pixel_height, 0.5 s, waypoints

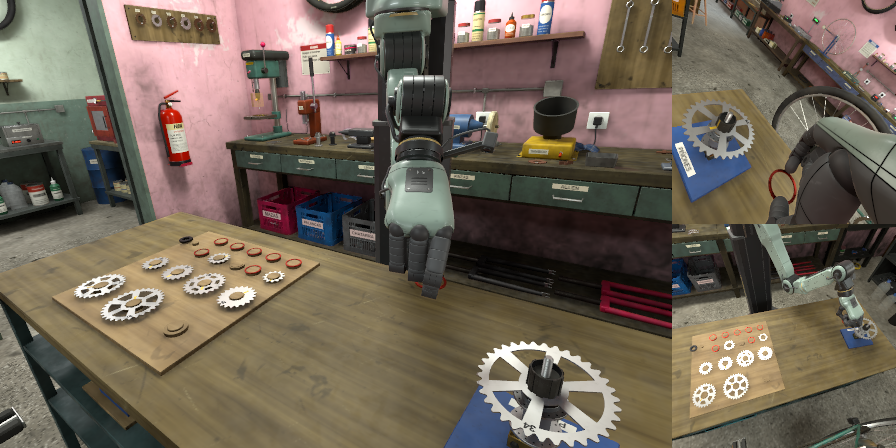R 111 264 429, -1 100 -1, -23 -1 -97, 20, tips 23 29 129, 23 83 131, 8 52 81, -13 50 72. Base. Camera 450, -2 37 93, 100 5 0

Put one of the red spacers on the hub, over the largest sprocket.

R549319201499493500485t500503499i501495499m500500501r500500500 B500500500
